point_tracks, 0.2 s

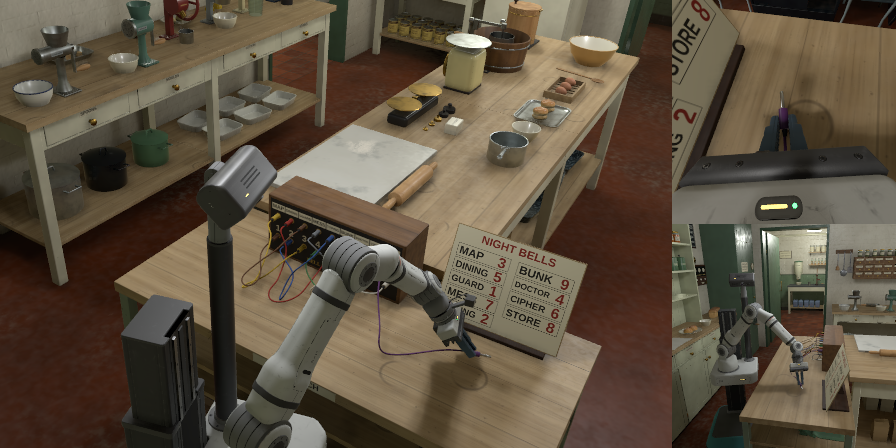R 353 331 1824, 58 76 30, -24 51 -83, 13. Base. Camera 1297, 6 -84 -54
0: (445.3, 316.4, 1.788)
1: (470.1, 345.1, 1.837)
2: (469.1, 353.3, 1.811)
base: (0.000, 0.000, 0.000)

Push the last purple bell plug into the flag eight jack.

0: (427.0, 304.0, 1.784)
1: (451.0, 330.8, 1.842)
2: (451.8, 336.0, 1.825)
